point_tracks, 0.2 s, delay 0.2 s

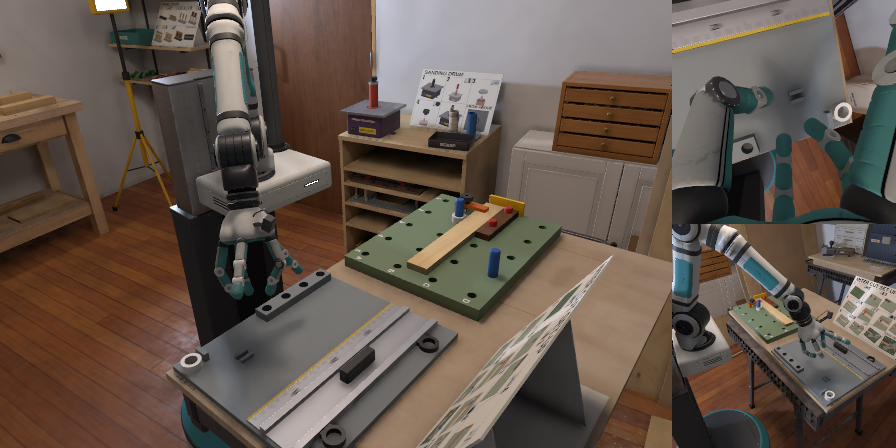R -150 119 923, 13 99 4, -92 10 37, 44, tips 0 -30 146, 113 -36 129, 18 24 147, -18 24 147, -113 -37 129. Base. Camera 1523, -5 -89 -46
0: (245.4, 223.1, 0.919)
1: (269.2, 286.6, 0.911)
2: (239.1, 288.5, 0.935)
3: (0.000, -0.030, 0.146)
4: (0.113, -0.036, 0.129)
5: (0.018, 0.024, 0.147)
6: (-0.018, 0.024, 0.147)
7: (-0.113, -0.037, 0.129)
base: (0.000, 0.000, 0.000)

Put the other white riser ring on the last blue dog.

0: (183.6, 253.1, 0.843)
1: (208.7, 317.8, 0.875)
2: (180.5, 309.9, 0.903)
5: (0.018, 0.025, 0.147)
6: (-0.018, 0.025, 0.147)
